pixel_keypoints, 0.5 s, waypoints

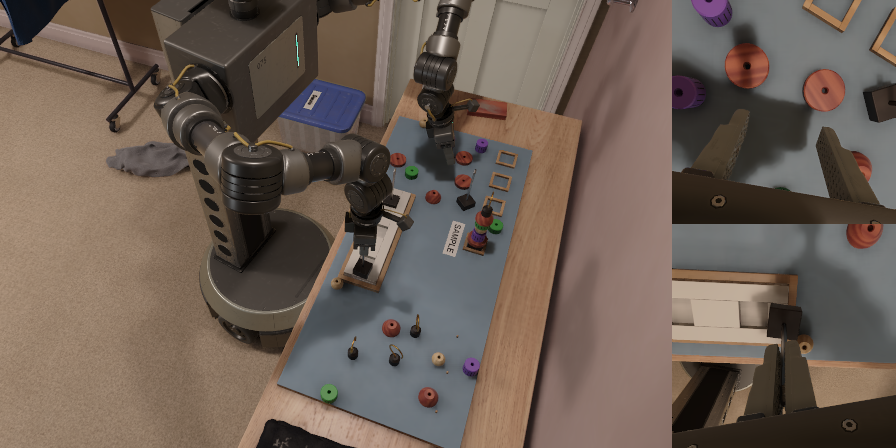R 64 55 1288, 0 59 81, -9 80 -59, 4. L 314 -200 1559, 32 58 75, -8 80 -59, 58. Camera 1236, 0 -59 -81

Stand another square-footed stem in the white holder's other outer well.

R534466519531509516532518519 L617334536626397528631368526
